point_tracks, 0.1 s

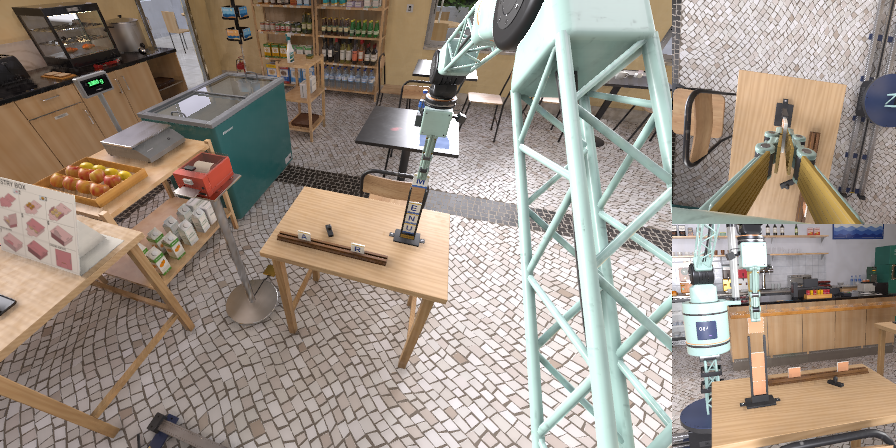R 311 -184 999, 0 73 68, -31 65 -70, 5. Base. Camera 880, 0 -73 -68
0: (429.5, 140.5, 0.917)
1: (422.1, 170.0, 1.008)
2: (421.5, 173.6, 0.990)
base: (0.000, 0.000, 0.000)

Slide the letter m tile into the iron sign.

0: (428.6, 144.1, 0.926)
1: (421.3, 173.4, 1.014)
2: (420.8, 176.3, 1.001)
